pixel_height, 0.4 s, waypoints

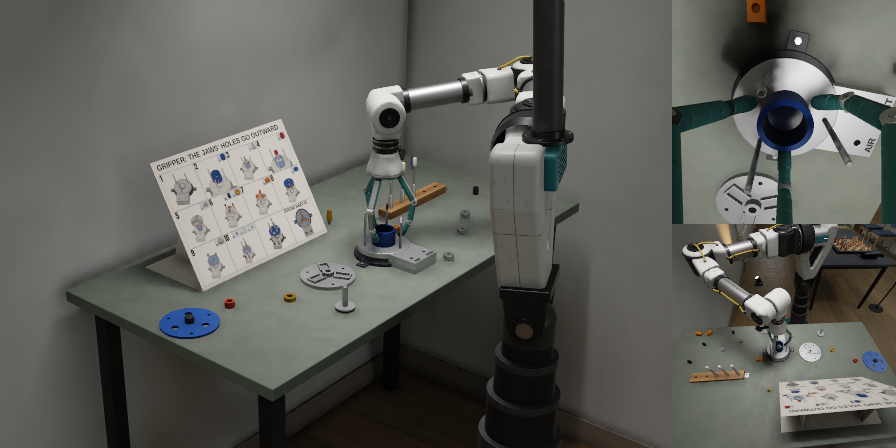R 117 986 2222, 0 100 0, 52 0 -86, 64, tips 0 -38 199, 33 19 199, -33 20 199. Base. Camera 1043, 0 40 92, 100 -1 0

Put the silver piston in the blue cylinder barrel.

R382209119500500500501t500500500i500500500m500500500
